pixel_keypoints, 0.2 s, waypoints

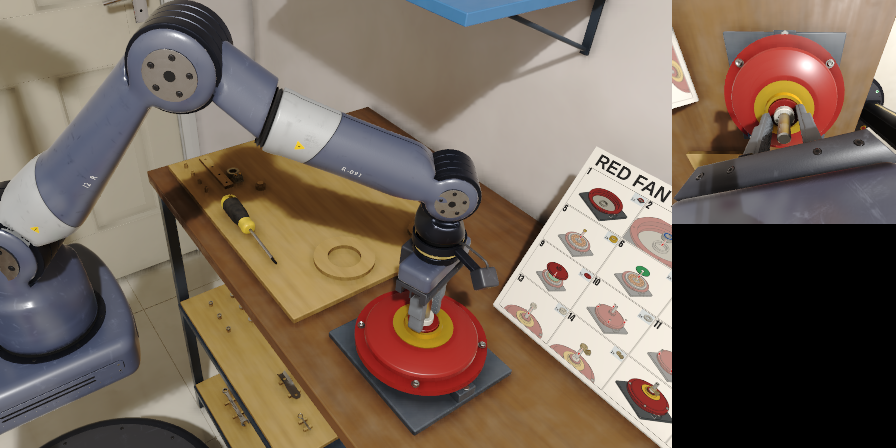R 128 128 849, -4 78 62, -62 47 -62, 37. Base. Camera 715, 3 -78 -62

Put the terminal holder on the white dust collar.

R601526487 B500500500
